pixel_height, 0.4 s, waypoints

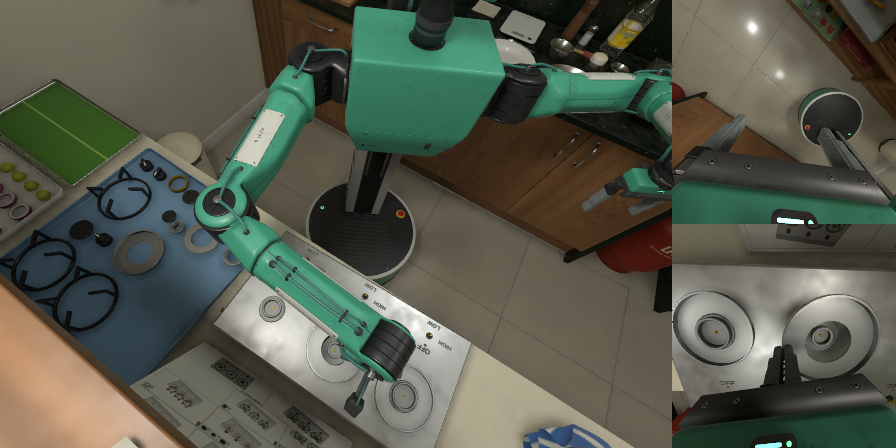R 111 714 42, -2 100 -1, -94 -1 33, 3. L 713 588 375, 0 100 0, -100 0 6, 110. Base. Camera 833, 6 89 46, 100 -7 0

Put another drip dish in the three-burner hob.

R361359087501501501497 B500500500
